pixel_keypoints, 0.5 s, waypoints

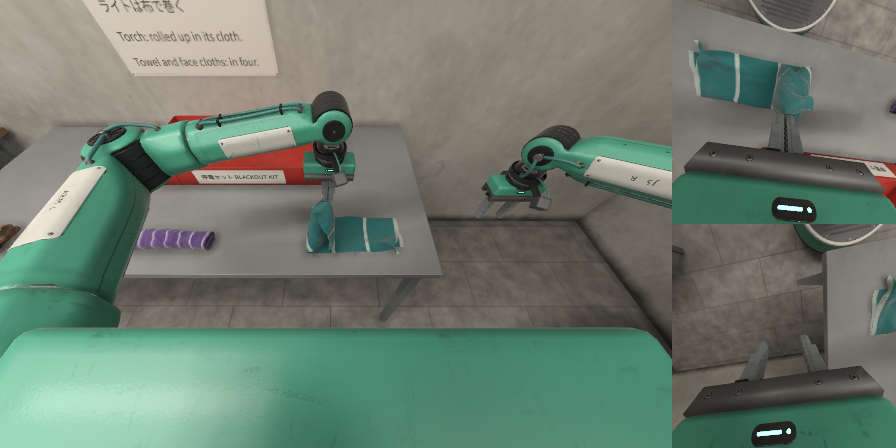R 423 -30 615, -1 58 82, -100 0 -1, 48. L -21 -74 580, -6 57 82, -100 0 -7, 2. Base. Head 0 55. Camera 627, 0 -57 -82

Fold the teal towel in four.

R681434500 L501392477491451480502451481 B500500500
